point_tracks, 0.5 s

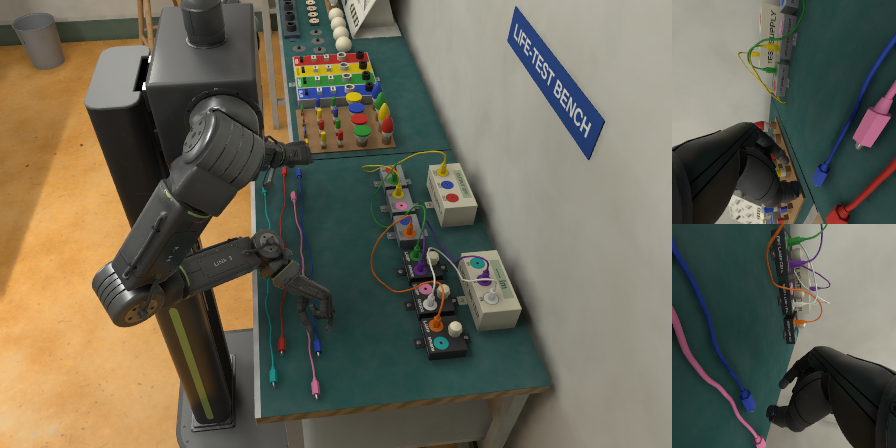R -36 215 1185, 11 99 5, 99 -11 0, 13, tips 13 21 104, 13 57 105, 5 36 63, -8 34 55, -18 33 49. L -98 -169 1564, -4 4 100, -99 16 -5, 14, tips 13 -21 104, 13 -58 106, 5 -37 62, -9 -34 55, -18 -33 50. Base. Camera 1050, 0 -70 -71
0: (311.7, 269.1, 1.179)
1: (310.0, 326.8, 1.185)
2: (325.9, 325.1, 1.185)
3: (0.013, 0.021, 0.104)
4: (0.013, 0.057, 0.105)
5: (0.005, 0.036, 0.063)
6: (-0.008, 0.034, 0.055)
7: (-0.018, 0.033, 0.049)
10: (298.6, 155.0, 1.444)
11: (293.5, 162.9, 1.563)
12: (305.5, 160.9, 1.565)
13: (0.013, -0.021, 0.104)
14: (0.013, -0.058, 0.106)
15: (0.005, -0.037, 0.062)
16: (-0.009, -0.034, 0.055)
17: (-0.018, -0.033, 0.050)
base: (0.000, 0.000, 0.000)

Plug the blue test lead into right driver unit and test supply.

0: (308.4, 276.6, 1.196)
1: (306.7, 334.5, 1.189)
2: (322.3, 332.6, 1.193)
5: (0.005, 0.036, 0.062)
6: (-0.008, 0.034, 0.054)
10: (297.7, 164.3, 1.458)
11: (290.6, 166.7, 1.576)
12: (302.7, 165.9, 1.579)
14: (0.013, -0.058, 0.105)
